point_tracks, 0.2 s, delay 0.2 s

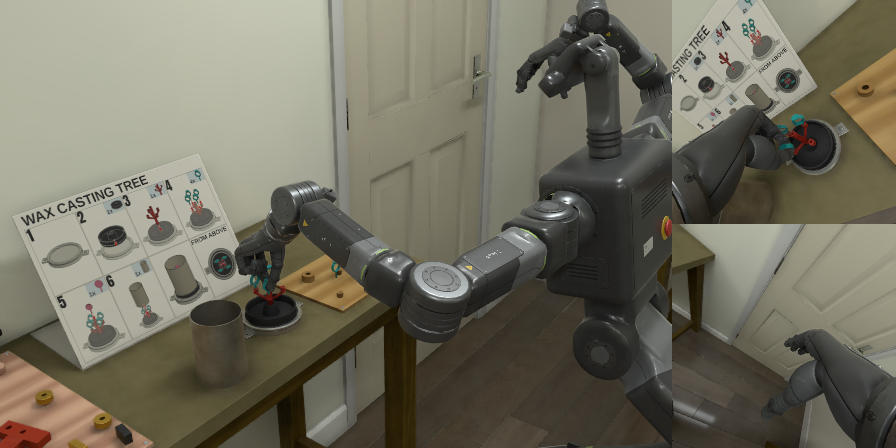R 511 -331 1917, 4 91 41, -78 -23 58, 96, tips 15 -12 123, 21 106 124, 4 106 125, -13 107 122, -28 104 102. L -130 112 1462, 3 91 41, 78 24 -58, 0, tips 15 -39 125, 17 -52 126, 6 -44 70, -10 -41 63, -21 -39 57. Base. Camera 787, -4 -91 -41
0: (544.2, 41.3, 1.868)
1: (562.9, 93.0, 1.883)
2: (519.1, 87.0, 1.950)
3: (0.015, -0.012, 0.123)
4: (0.021, 0.106, 0.124)
5: (0.004, 0.106, 0.125)
6: (-0.013, 0.107, 0.122)
7: (-0.028, 0.104, 0.102)
10: (261.7, 224.4, 1.413)
11: (270.1, 283.5, 1.457)
12: (262.5, 280.5, 1.468)
13: (0.015, -0.039, 0.125)
14: (0.017, -0.052, 0.126)
15: (0.006, -0.044, 0.070)
16: (-0.010, -0.041, 0.063)
17: (-0.021, -0.039, 0.057)
base: (0.000, 0.000, 0.000)

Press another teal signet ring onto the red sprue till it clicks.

0: (544.2, 41.4, 1.868)
1: (562.9, 93.1, 1.883)
2: (519.2, 87.1, 1.950)
10: (261.9, 223.5, 1.412)
11: (270.3, 282.6, 1.455)
12: (262.6, 279.6, 1.467)
13: (0.016, -0.042, 0.124)
14: (0.018, -0.048, 0.125)
15: (0.006, -0.044, 0.071)
16: (-0.010, -0.041, 0.062)
